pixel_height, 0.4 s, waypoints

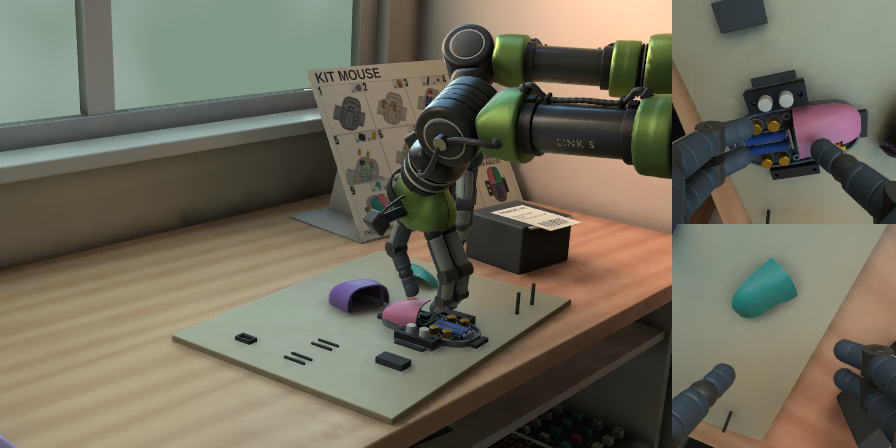R 186 366 1242, 0 100 0, 11 0 99, 71, tips 0 -44 146, 12 43 146, -12 43 147. L 120 390 1034, 11 99 8, -58 0 81, 41, tips 0 28 145, 12 -30 146, -12 -31 146. Base. Camera 457, 1 29 96, 100 -3 0

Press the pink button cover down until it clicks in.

R459224091500500500501t500500500i500500500m500500500 L425304052500500500505t500504501i500499501m500499500 B500500500
